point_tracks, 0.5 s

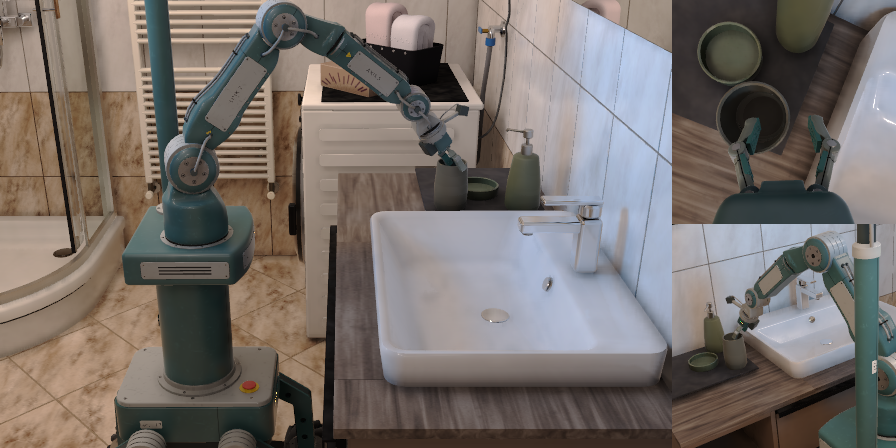R 290 -144 1961, 56 68 47, 41 27 -87, 49. Base. Camera 787, -1 -92 -39
0: (429.4, 127.7, 1.904)
1: (446.8, 161.1, 1.991)
2: (462.2, 166.9, 1.931)
base: (0.000, 0.000, 0.000)

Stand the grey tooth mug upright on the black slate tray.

0: (415.6, 93.7, 1.861)
1: (434.0, 129.3, 1.949)
2: (449.3, 134.3, 1.888)
